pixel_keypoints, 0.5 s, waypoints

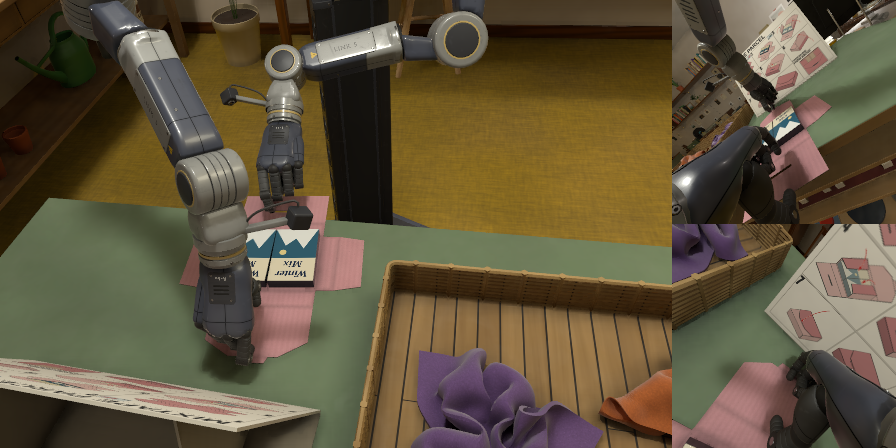R -115 145 789, 11 46 88, -6 89 -45, 34, tips 15 12 111, 15 79 112, 6 43 74, -10 40 66, -22 40 59. L -104 -36 983, 5 89 45, 11 -45 89, 33, tips 14 -15 110, 15 -82 113, 6 -44 74, -10 -40 66, -21 -39 60. Base. Camera 661, -8 -71 -70

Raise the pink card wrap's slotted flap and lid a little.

R390622480418633484412695481t500500501i500502500m500501499r500500500l500500500 L433370500443458502437479498t501503502i500500500m500500500r500500500l500500500
